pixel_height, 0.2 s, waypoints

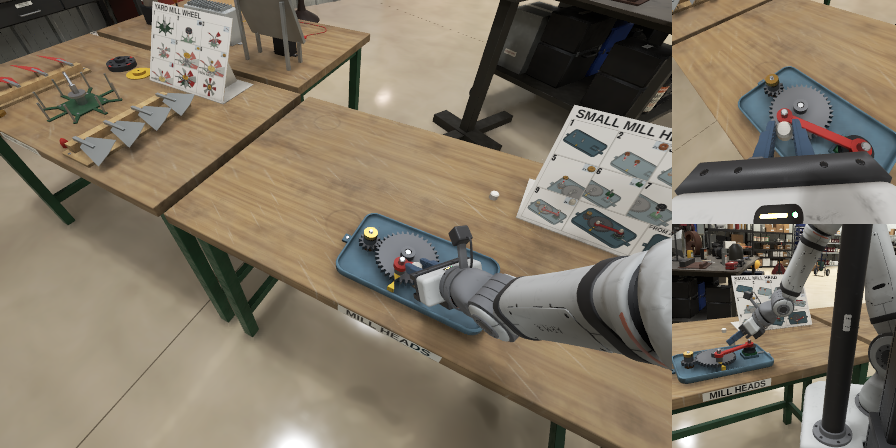R 162 544 365, -27 64 72, 94 0 35, 23. Base. Head 65 49. Camera 669, 0 75 66, 100 0 0

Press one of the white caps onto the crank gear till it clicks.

R412259122500500500490 B500500500
